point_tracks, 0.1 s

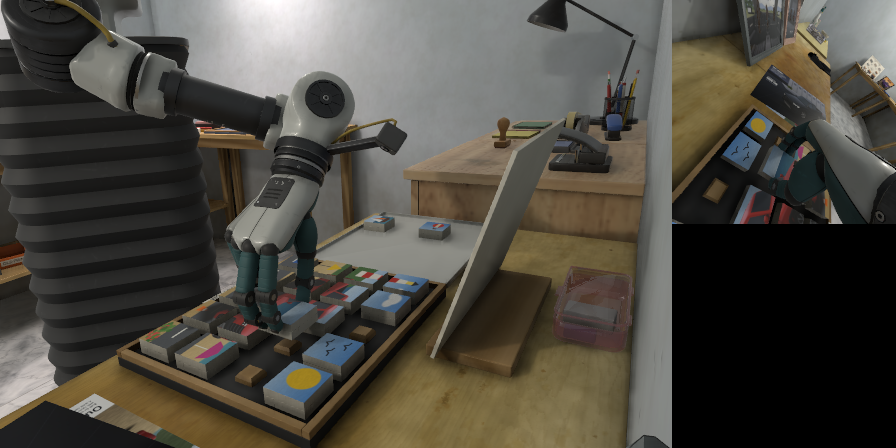R -53 88 501, 5 95 30, -53 28 -80, 40, tips 15 19 124, 23 74 125, 6 74 125, -10 43 56, -22 42 51. Base. Camera 292, -5 -95 -29
0: (275.4, 196.6, 0.466)
1: (301.8, 294.4, 0.525)
2: (267.3, 317.9, 0.477)
3: (0.015, 0.019, 0.124)
4: (0.023, 0.074, 0.125)
5: (0.006, 0.074, 0.125)
6: (-0.010, 0.043, 0.056)
7: (-0.022, 0.042, 0.051)
base: (0.000, 0.000, 0.000)

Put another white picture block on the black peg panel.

0: (274.7, 213.8, 0.472)
1: (296.9, 311.7, 0.525)
2: (271.5, 330.1, 0.489)
3: (0.018, 0.051, 0.114)
4: (0.022, 0.058, 0.122)
5: (0.006, 0.059, 0.120)
6: (-0.011, 0.042, 0.056)
